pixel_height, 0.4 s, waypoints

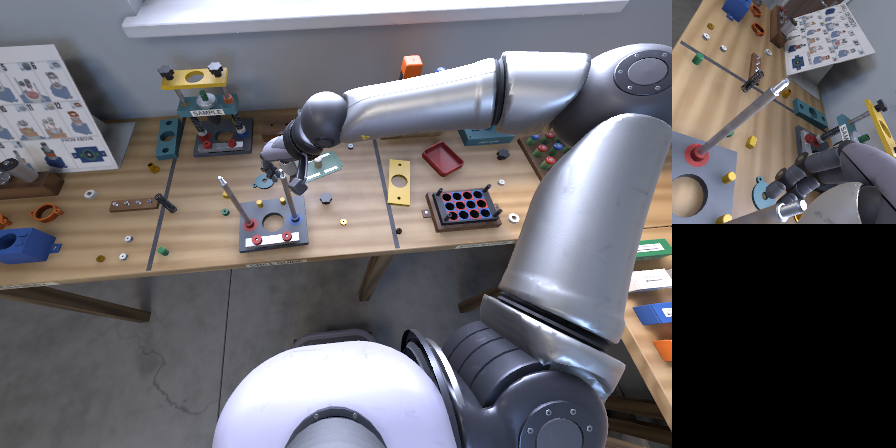R -105 430 321, 0 100 0, -88 0 47, 23, tips 13 22 104, 20 57 105, 5 57 106, -8 34 55. Base. Head -6 63. Camera 616, 0 89 45, 100 0 0

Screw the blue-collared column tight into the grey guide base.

R283178187500498500494t500505500i500496500m500494499r500500499 B500500500 E500499
